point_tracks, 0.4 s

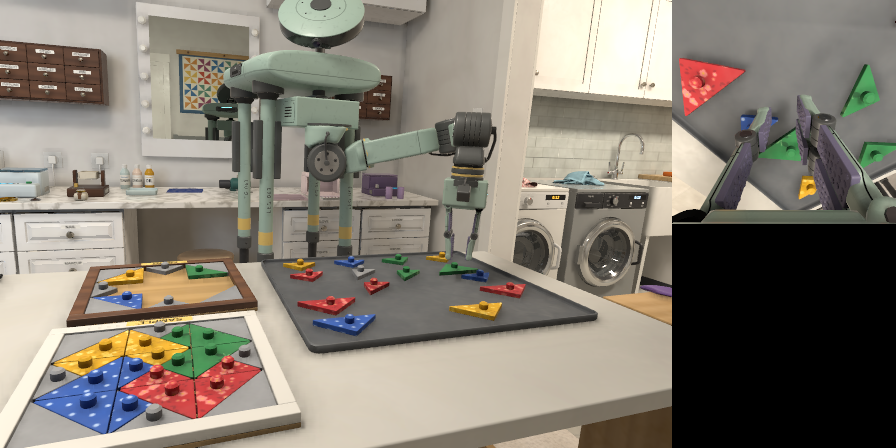R 257 54 923, -5 98 19, -94 -11 32, 26. Base. Camera 293, 4 -98 -19
0: (464.5, 191.7, 0.901)
1: (469.9, 250.5, 0.916)
2: (447.3, 247.7, 0.930)
base: (0.000, 0.000, 0.000)

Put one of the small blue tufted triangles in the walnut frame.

0: (486.3, 199.7, 0.926)
1: (491.9, 256.6, 0.941)
2: (469.5, 254.1, 0.955)
